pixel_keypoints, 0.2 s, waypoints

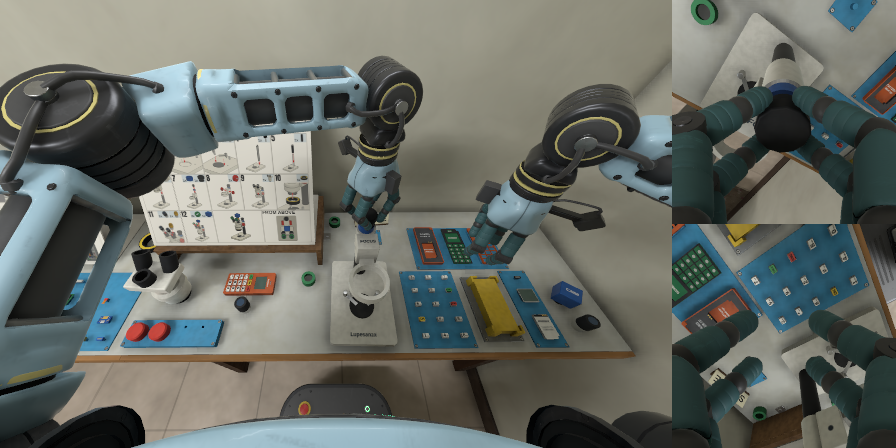R 268 37 409, 0 64 77, -51 66 -55, 32, tips 19 -24 131, 19 24 131, -19 24 131, -19 -24 131. L 64 -18 445, 1 65 76, 82 -44 37, 12, tips 19 13 131, 19 -15 130, -19 -16 131, -19 16 130. Base. Head 0 50. Camera 1369, 0 -64 -77

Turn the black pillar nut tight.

R687457502646516498643543505t500500500i500500500m500500500r500501500 L539408498536485486526485512t499488495i500518492m500519492r500480491 B500499500 E499500
